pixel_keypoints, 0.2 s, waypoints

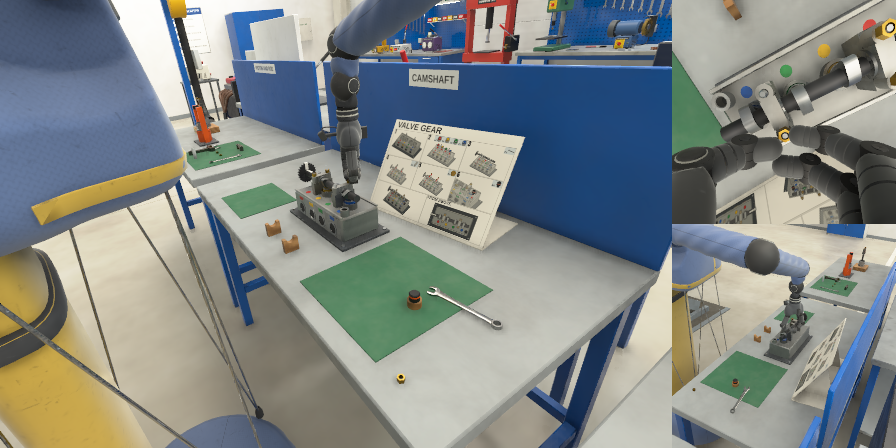R 50 -128 1050, 10 88 47, -3 -47 88, 0, tips 0 -13 159, 15 14 160, -15 -1 154. Camera 539, -10 -88 -47

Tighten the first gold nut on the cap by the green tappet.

R510373501514436501515432501t500521485i500479489m500494497
